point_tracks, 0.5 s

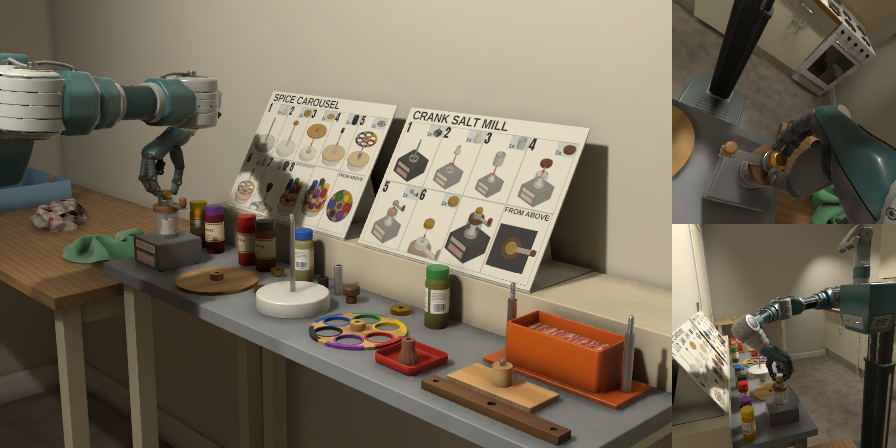R -375 -75 1969, 1 97 23, -85 13 -50, 21, tips 15 25 124, 25 60 126, 6 62 125, -10 40 66, -21 39 60. Camera 569, 0 -97 -24
0: (160.2, 134.1, 1.941)
1: (171.9, 187.8, 1.979)
2: (154.1, 189.8, 1.958)
3: (0.015, 0.025, 0.124)
4: (0.025, 0.060, 0.126)
5: (0.006, 0.062, 0.125)
6: (-0.010, 0.040, 0.066)
7: (-0.021, 0.039, 0.060)

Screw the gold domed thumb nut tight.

0: (160.7, 134.5, 1.943)
1: (168.0, 189.5, 1.966)
2: (159.1, 188.8, 1.975)
3: (0.016, 0.041, 0.121)
4: (0.023, 0.054, 0.123)
5: (0.006, 0.053, 0.123)
6: (-0.010, 0.040, 0.061)
7: (-0.020, 0.040, 0.056)
